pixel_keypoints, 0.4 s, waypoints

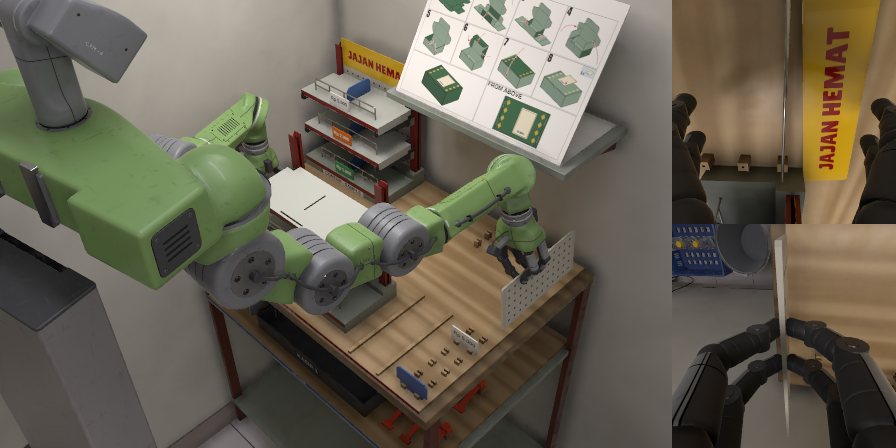R 391 99 1517, 27 75 61, -66 -31 68, 0, tips 19 -6 146, 18 7 146, -18 7 146, -18 -6 146. L -182 -65 1862, 6 77 64, 74 -46 49, 126, tips 18 81 143, 18 -81 143, -18 -81 142, -18 81 142. Base. Camera 2062, -6 -76 -64

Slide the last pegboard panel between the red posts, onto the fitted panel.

R656459480671526483661524482t500526484i500466476m500466476r500534476 L422401499449441498406478500t500487504i500516504m500516504r500484504 B500500500
